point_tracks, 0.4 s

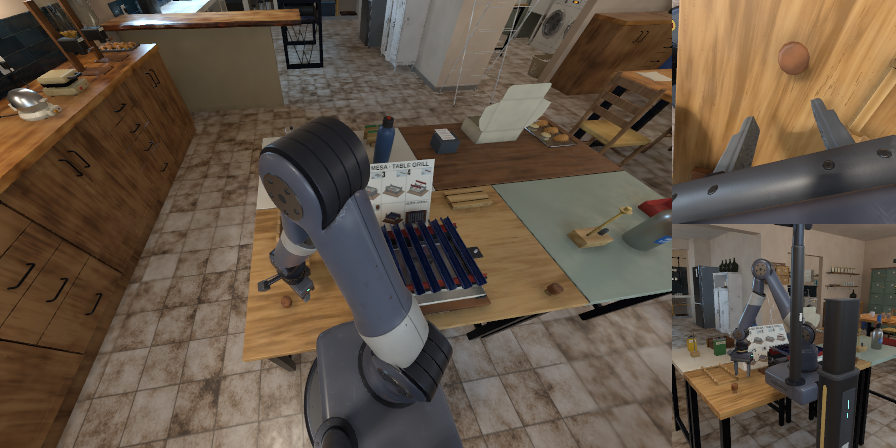R -117 215 719, 0 61 79, -71 -55 43, 59. Base. Head -8 52. Camera 793, 0 -61 -79
0: (293.2, 273.6, 0.624)
1: (306.7, 298.4, 0.702)
2: (291.0, 281.7, 0.736)
base: (0.000, 0.000, 0.000)
head: (-0.139, 0.908)

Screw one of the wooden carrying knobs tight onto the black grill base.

0: (276.9, 280.9, 0.631)
1: (294.7, 301.2, 0.716)
2: (273.8, 291.4, 0.735)
head: (-0.139, 0.910)
